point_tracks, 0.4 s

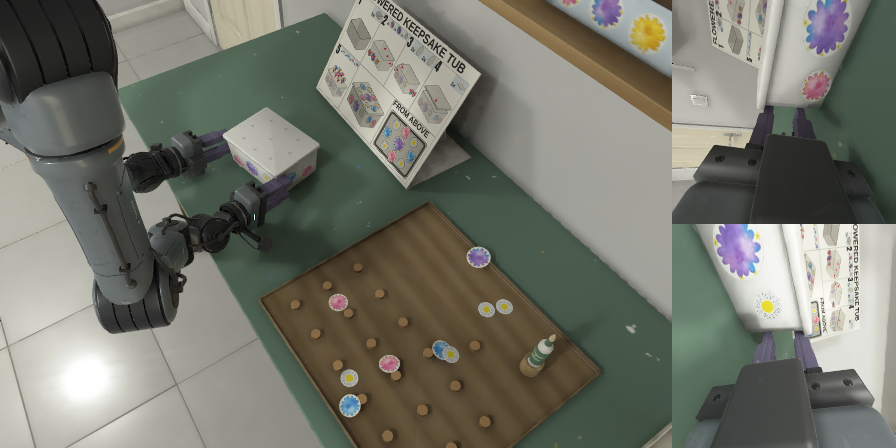R -116 -80 1141, 66 -47 59, 18 -66 -73, 29. L -263 -195 1229, 73 -41 54, -8 73 67, 29. Base. Camera 923, -1 -59 -81
0: (240.6, 211.6, 1.070)
1: (281.0, 194.4, 1.159)
2: (283.5, 178.5, 1.123)
10: (178.5, 158.2, 1.164)
11: (224.5, 149.3, 1.246)
12: (223.2, 131.7, 1.212)
base: (0.000, 0.000, 0.000)

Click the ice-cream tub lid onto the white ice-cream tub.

0: (240.5, 213.1, 1.071)
1: (280.1, 195.4, 1.161)
2: (282.7, 179.5, 1.125)
10: (178.3, 158.6, 1.166)
11: (224.8, 150.2, 1.246)
12: (223.4, 132.5, 1.213)
